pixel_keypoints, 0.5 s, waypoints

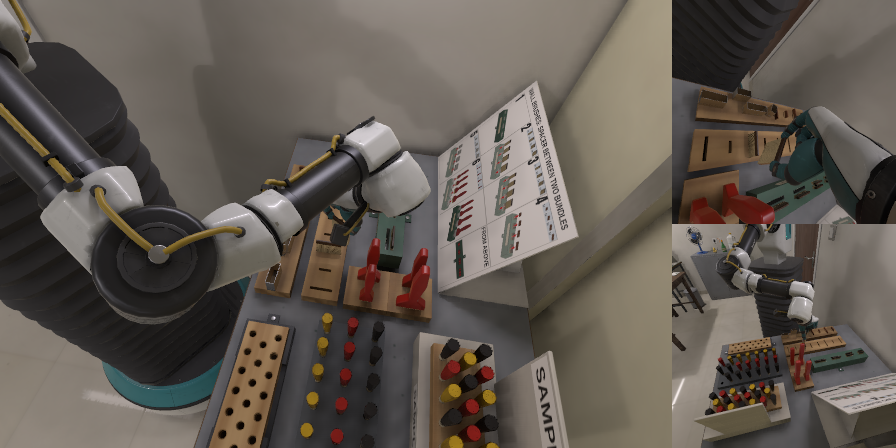R 10 -5 713, 6 50 86, -73 -57 38, 25, tips 15 20 124, 16 74 125, 7 45 62, -10 42 56, -22 42 51. Base. Camera 704, 3 -58 -81

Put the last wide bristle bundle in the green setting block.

R548380599549451580546435577t502523494i502478494m500499501r500500500l500500500 B500500500
